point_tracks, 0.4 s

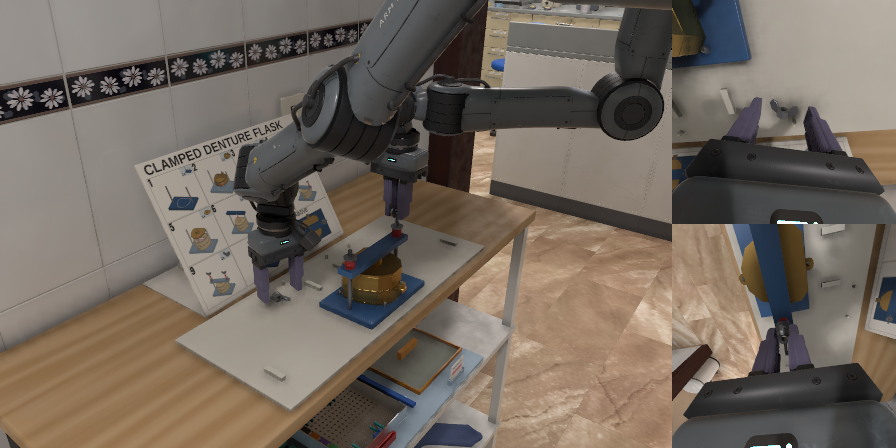R 116 -27 1122, 1 90 44, -79 -26 55, 17. L -105 119 1101, 0 90 44, -81 26 -53, 60. Base. Camera 633, -1 -90 -44
0: (398.9, 148.5, 1.069)
1: (404.6, 211.3, 1.112)
2: (388.2, 206.4, 1.132)
10: (275.8, 229.5, 1.048)
11: (259.9, 294.0, 1.080)
12: (296.9, 280.2, 1.123)
base: (0.000, 0.000, 0.000)

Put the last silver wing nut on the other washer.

0: (399.0, 150.1, 1.070)
1: (400.9, 211.7, 1.118)
2: (391.9, 209.0, 1.129)
10: (275.8, 234.2, 1.054)
11: (260.0, 298.5, 1.085)
12: (297.0, 284.8, 1.127)
